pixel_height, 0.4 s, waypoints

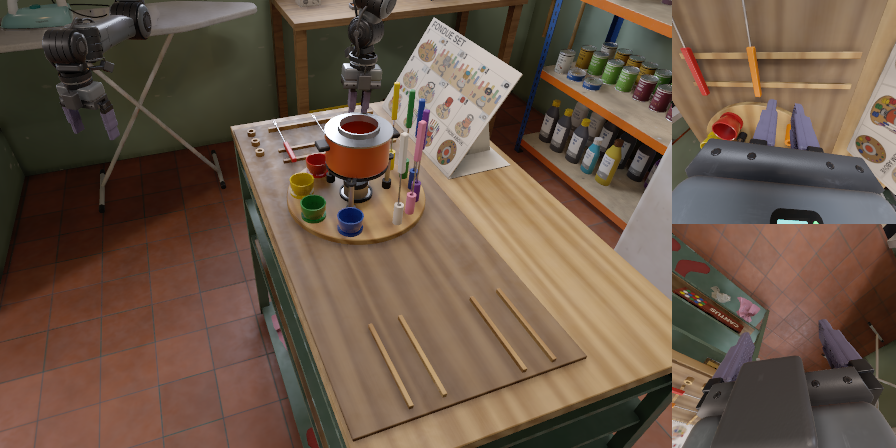R -594 612 1059, 0 100 0, -95 0 30, 94. L 59 615 1158, -7 99 -9, 99 8 14, 22. Base. Camera 735, 0 65 76, 100 0 0

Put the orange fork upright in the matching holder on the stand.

R094129124 L336111100555489508500
